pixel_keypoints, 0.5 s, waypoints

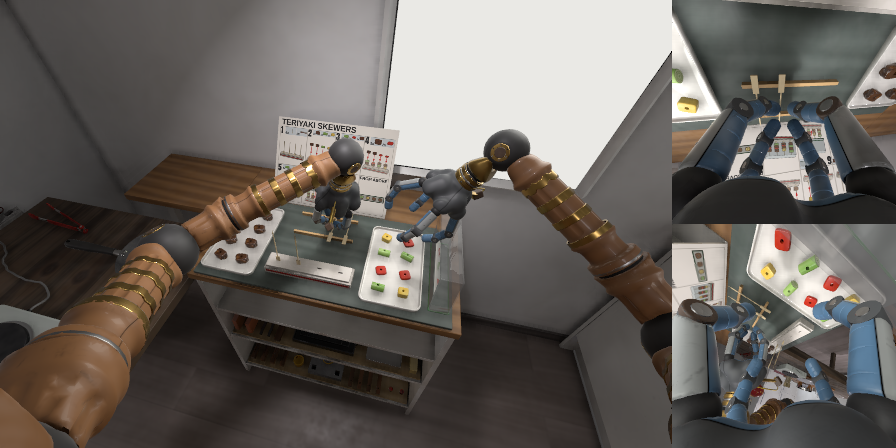R 192 -9 811, -52 49 70, -40 58 -71, 112, tips 0 -66 179, 66 0 179, 0 66 178, -66 0 178. L -10 -19 939, -11 47 88, -84 43 -34, 22, tips 0 21 179, 20 0 179, 0 -21 179, -21 0 179. Base. Head 7 45. Camera 758, 0 -71 -71

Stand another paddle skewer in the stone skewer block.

R606456500577472503565517496t500500500i500500500m500500500r500500500 L503441578491485550503481554t500500500i500500500m500500500r500500500 B500500500
